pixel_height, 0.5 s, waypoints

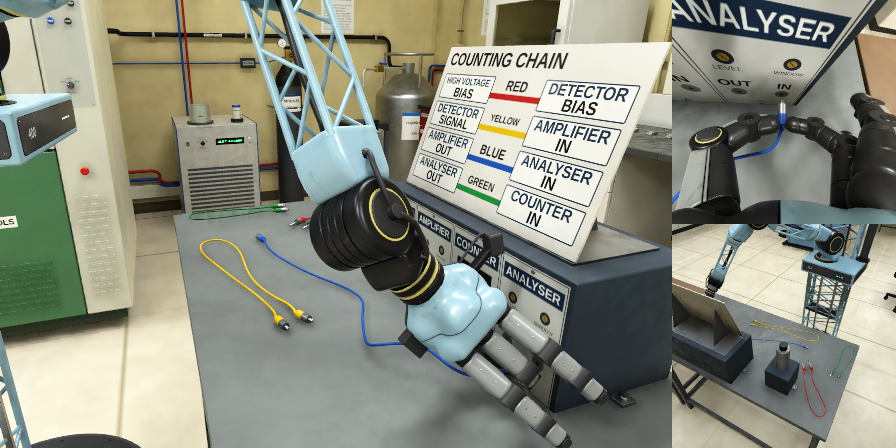R 218 363 497, 69 71 12, 30 -14 -94, 6, tips 0 -17 159, 30 95 176, 0 11 161, -30 95 176. Camera 418, 0 33 94, 100 0 0

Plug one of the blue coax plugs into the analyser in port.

R516366054500500500494t500509495i500500500m500487493r500500500
